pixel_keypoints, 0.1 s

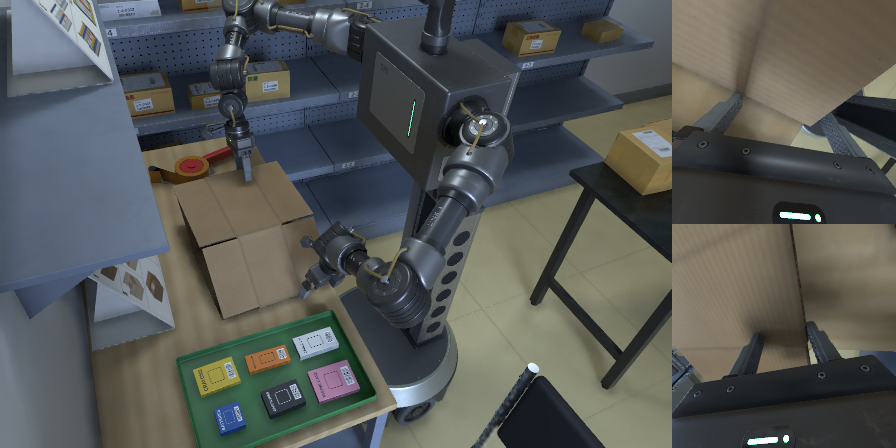R -271 -151 1578, 6 87 49, -46 -41 79, 61. L -43 162 1441, -26 50 83, 74 -45 50, 110. Base. Camera 1123, 6 -73 -68

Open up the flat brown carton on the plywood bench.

R403358486413423488405411484 L496568496503570500460602504 B500500500
